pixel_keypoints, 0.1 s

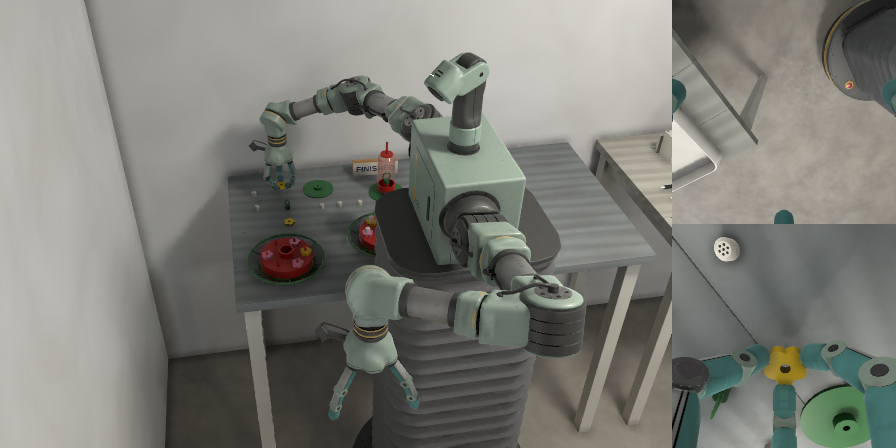R -176 -132 2324, 3 79 61, 80 -38 46, 27, tips 0 -21 147, 19 11 146, -18 11 147. L 61 297 1311, 2 79 61, -15 -60 79, 142, tips 0 82 147, 71 -41 147, -71 -41 147. Base. Camera 1352, -2 -79 -61

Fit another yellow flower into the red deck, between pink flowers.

R440393474439446475447439474t500504499i495497498m505497498 L533675500525694500541798500 B500500500
